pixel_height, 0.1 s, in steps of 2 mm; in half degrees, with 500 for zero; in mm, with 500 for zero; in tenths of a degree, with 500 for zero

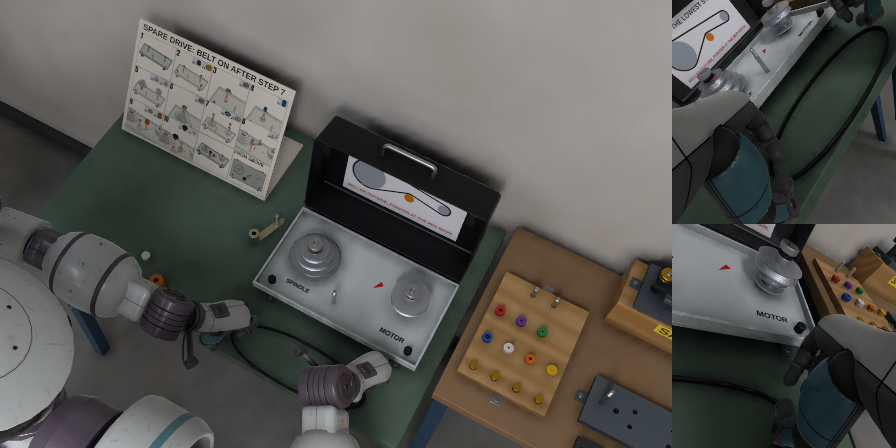R 140 1708 565, 0 100 -1, 85 0 53, 7, tips 24 38 134, 26 78 135, 9 54 93. L -145 1708 667, 0 100 0, -86 0 -51, 7, tips 24 -39 133, 26 -78 135, 9 -54 93. Base. Camera 2537, 4 87 49, 100 -5 0

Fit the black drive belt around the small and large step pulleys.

R360385404500499500500t500500500i500500501m499500500 L234343404500501499501t500500500i501500500m500499500 B500500500
